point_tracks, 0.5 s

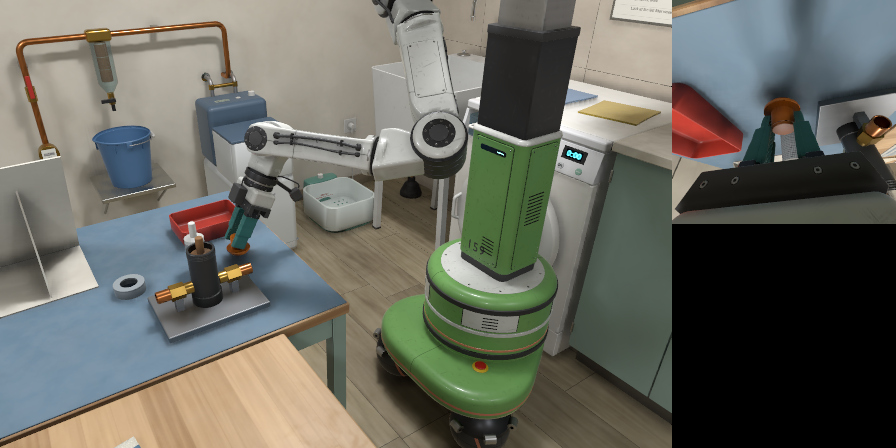R -211 31 1127, -40 89 21, 51 41 -76, 29. Camera 1415, -1 -88 -48
0: (256.0, 186.1, 1.102)
1: (230.9, 232.7, 1.145)
2: (239.5, 242.6, 1.108)

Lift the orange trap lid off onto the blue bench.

0: (256.6, 192.9, 1.109)
1: (230.2, 237.3, 1.159)
2: (241.7, 250.7, 1.109)
